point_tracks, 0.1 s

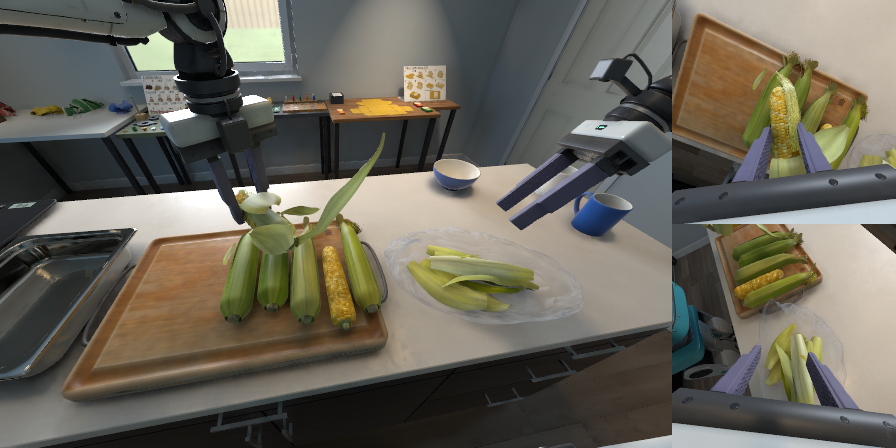R 312 -23 411, -55 65 52, 34 -39 85, 76. L -147 -26 407, 1 73 68, 75 -46 48, 41. Base. Head -12 41. Camera 450, 0 -75 -66
0: (588.3, 155.2, 0.349)
1: (521.4, 220.3, 0.370)
2: (504.6, 201.2, 0.452)
10: (228.4, 141.2, 0.326)
11: (266.0, 200.8, 0.422)
12: (234.0, 215.7, 0.393)
base: (0.000, 0.000, 0.000)
head: (-0.208, 0.716)

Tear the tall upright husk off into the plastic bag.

0: (569.3, 145.9, 0.349)
1: (499.8, 204.6, 0.360)
2: (485.7, 193.2, 0.446)
10: (229.2, 137.3, 0.321)
11: (264.1, 199.4, 0.415)
12: (239.4, 213.9, 0.387)
head: (-0.210, 0.716)
